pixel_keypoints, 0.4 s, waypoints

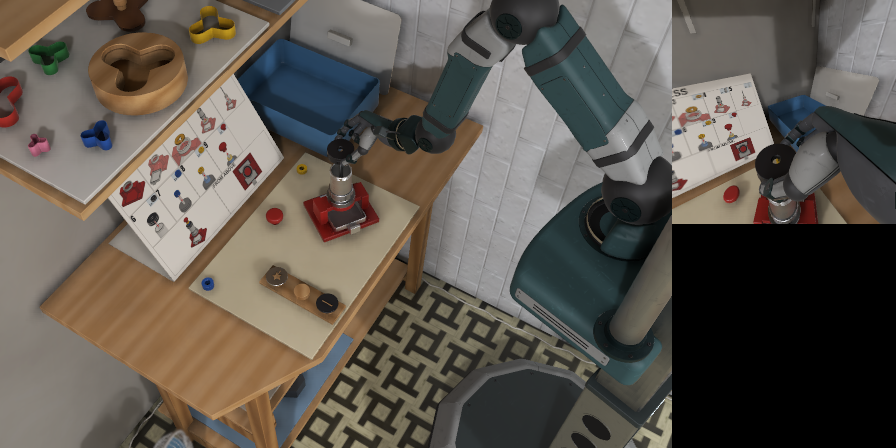R 14 -157 1601, -69 52 50, -17 -79 58, 35, tips 15 12 124, 16 78 125, 7 45 63. Base. Camera 1426, -1 -59 -81

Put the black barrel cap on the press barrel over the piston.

R547341506508402508504381502t501514499i501487498m500499501 B500500500
